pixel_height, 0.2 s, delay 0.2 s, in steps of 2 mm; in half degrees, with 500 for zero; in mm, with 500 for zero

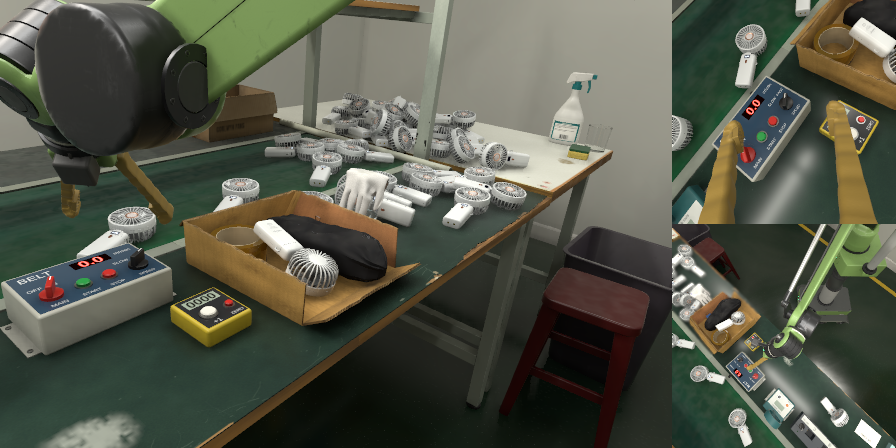R -255 256 586, -10 77 63, 99 5 11, 96. Camera 1192, 3 40 92, 100 -8 0

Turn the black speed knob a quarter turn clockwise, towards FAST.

done
